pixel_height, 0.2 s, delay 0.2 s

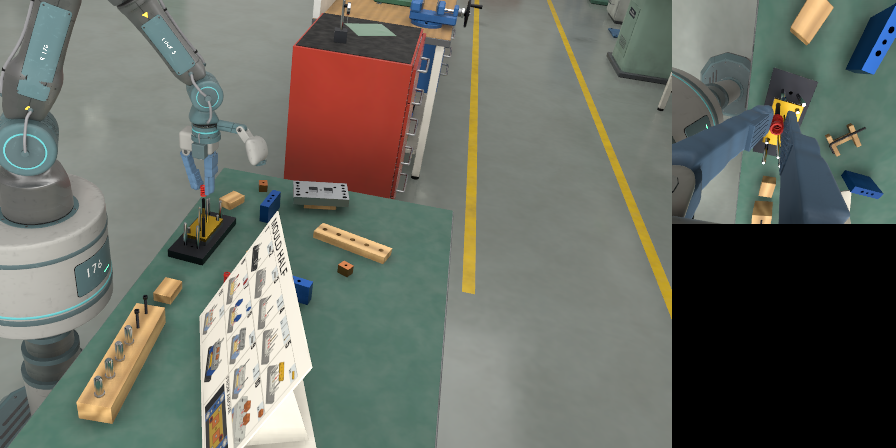R -233 800 1381, 2 100 -1, 96 -3 -26, 15. Base. Camera 924, 6 53 84, 99 -11 0

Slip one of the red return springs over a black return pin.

R206191112500500500485 B500500500
